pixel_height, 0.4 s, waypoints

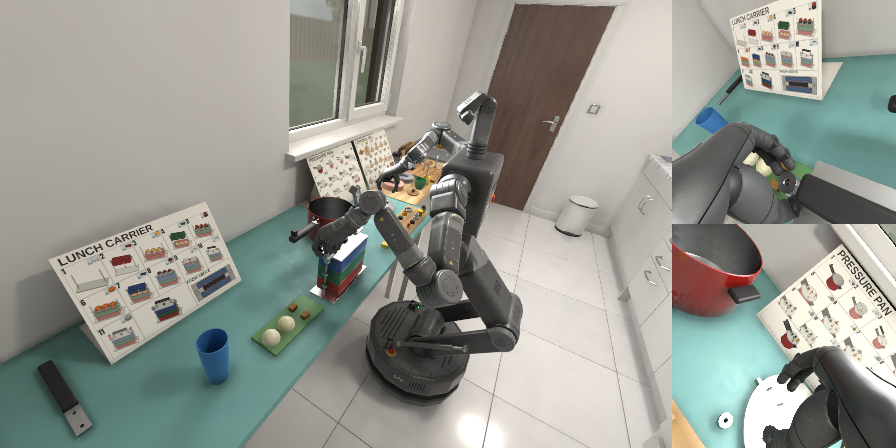R 305 603 1370, 1 100 5, -98 0 22, 48, tips 15 18 124, 23 81 126, 6 80 125, -10 41 66, -22 39 59. L 23 568 781, -5 99 16, 95 0 31, 28, tips 15 -25 124, 24 -66 126, 6 -69 124, -10 -42 57, -22 -41 51. Base. Camera 764, 4 51 86, 100 -9 0

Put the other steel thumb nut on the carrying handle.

R386195132504466500491t500504499i500494500m500493499r500500500l500500500 L328240233499503501504t500502500i499496500m500498501r500501507l501503506 B500500500
